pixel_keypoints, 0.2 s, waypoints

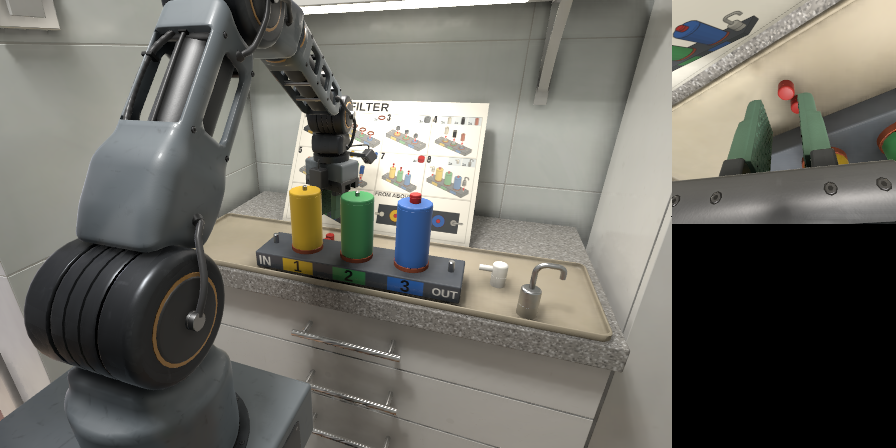R -7 -31 792, 1 92 40, 76 25 -60, 25. Camera 364, -2 -91 -40

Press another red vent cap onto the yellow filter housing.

R494411513488490513505498513
